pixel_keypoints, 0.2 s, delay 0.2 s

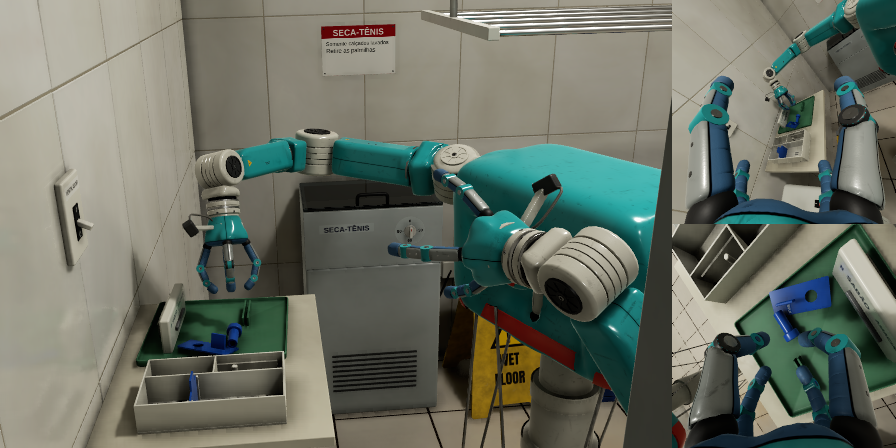R -192 112 1276, 11 99 -7, -17 9 98, 46, tips 0 -30 123, 30 0 123, 0 30 123, -30 0 123. L 134 14 843, -48 -16 86, 87 -22 45, 126, tips 0 73 123, 73 0 123, 0 -73 123, -73 0 123. Base. Camera 638, -2 -94 -34

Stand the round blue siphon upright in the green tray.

R390492517395584507396590510t500500500i500500500m500500500r500500500 L679544500 B500500500
